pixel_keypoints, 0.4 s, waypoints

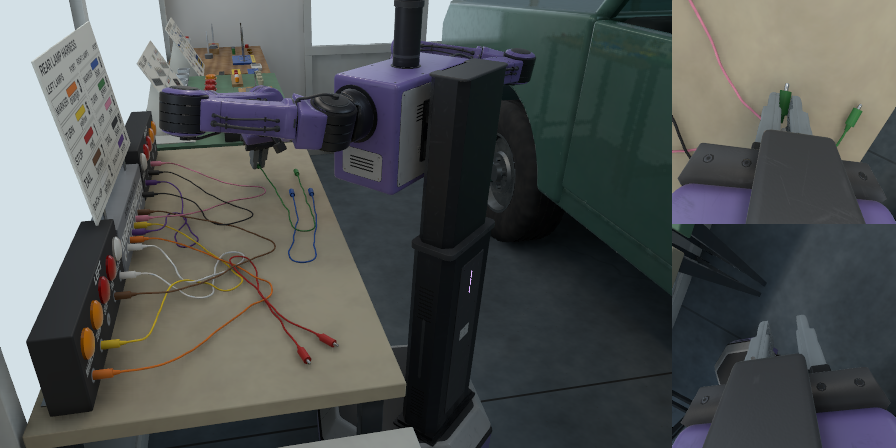R 146 -400 1867, -33 68 65, 64 -35 69, 30. L -217 -171 1559, -20 63 75, 88 -22 41, 12. Base. Camera 626, 0 -89 -46

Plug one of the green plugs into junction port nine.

R557273500 L390347468386403459380406458 B500500500
